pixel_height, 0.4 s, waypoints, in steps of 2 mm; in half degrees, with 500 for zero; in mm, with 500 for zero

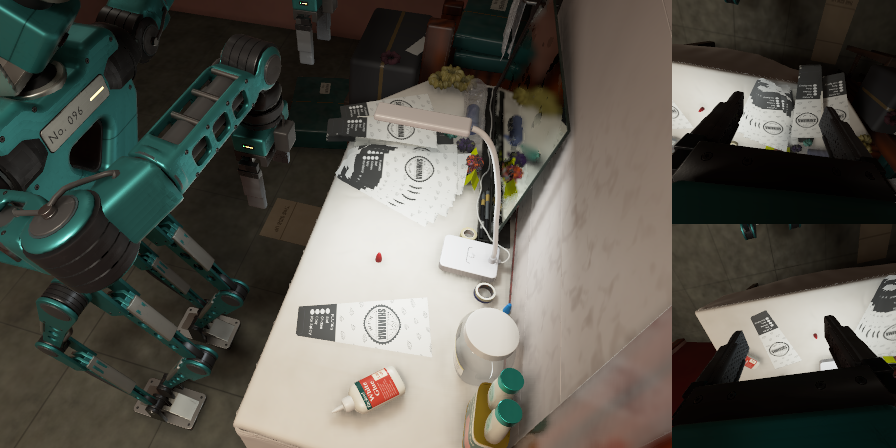R -109 558 539, 0 100 0, 29 0 96, 94. L -45 552 916, 2 100 -6, 31 5 95, 94. Camera 1588, 0 78 62, 100 0 0

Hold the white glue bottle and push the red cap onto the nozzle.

R269176515 L318055497488515497500
